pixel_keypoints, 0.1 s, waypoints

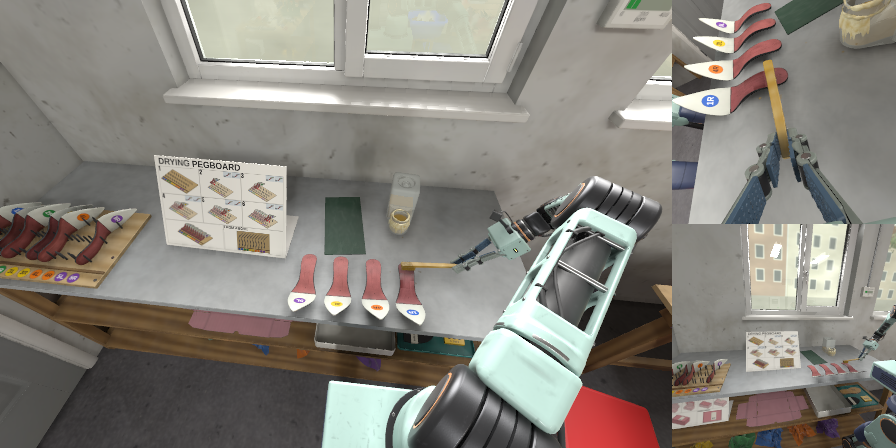R 377 125 842, -69 55 48, 7 -61 79, 13. Base. Head 6 49. Camera 763, 0 -66 -75

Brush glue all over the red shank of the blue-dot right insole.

R661538477623572484621563476 B500500500 E499500
